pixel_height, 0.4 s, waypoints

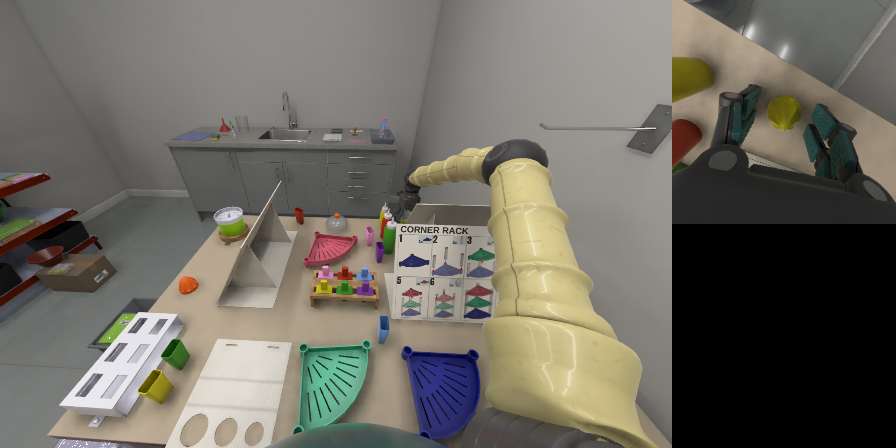R 339 634 906, 0 100 1, 99 0 15, 68. Base. Camera 657, 0 58 81, 100 0 0

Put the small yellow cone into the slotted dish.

R404221021500500500468
